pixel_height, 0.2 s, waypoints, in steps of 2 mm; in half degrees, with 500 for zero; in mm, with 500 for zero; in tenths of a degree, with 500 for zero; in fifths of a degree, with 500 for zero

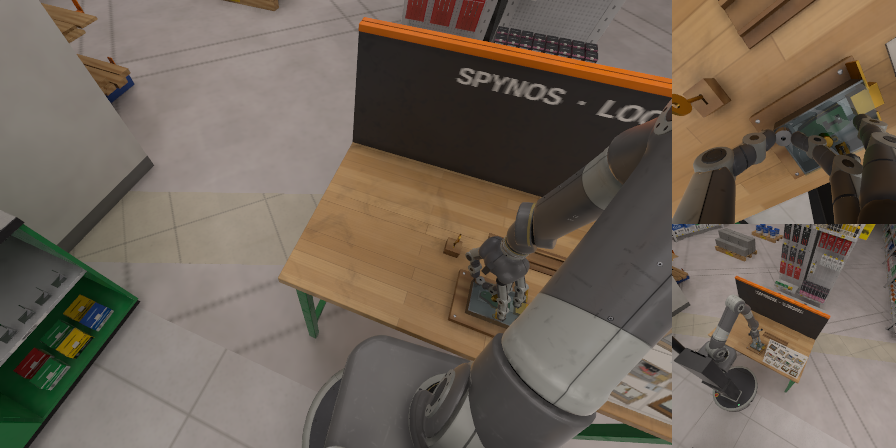R 398 810 338, -1 100 1, 54 1 -84, 19, tips 0 -23 175, 30 98 175, 0 19 177, -30 99 175. Base. Head 17 58. Camera 1736, 0 84 54, 100 0 0

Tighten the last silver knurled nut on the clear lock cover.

R481278463499551500485t500505498i500498501m500492498r500500500 B500500500
